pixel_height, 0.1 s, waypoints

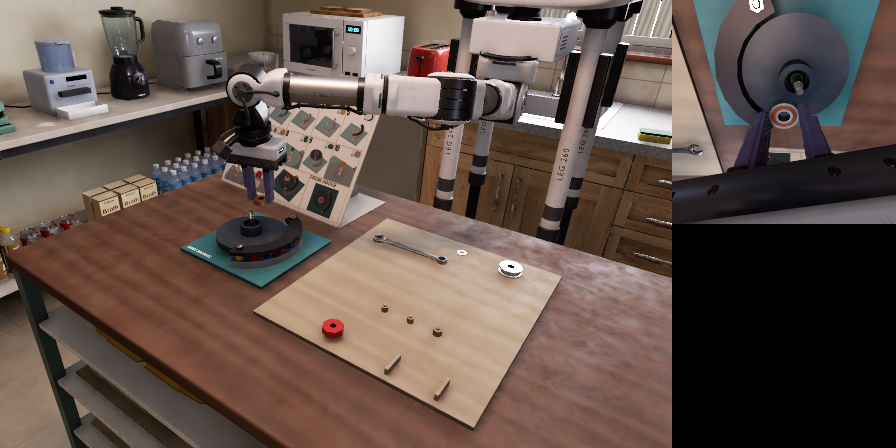R -143 414 911, 5 99 10, -93 1 36, 30. Base. Camera 536, 1 46 89, 100 -2 0

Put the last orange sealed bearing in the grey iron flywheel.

R249198111498499502470 B500500500
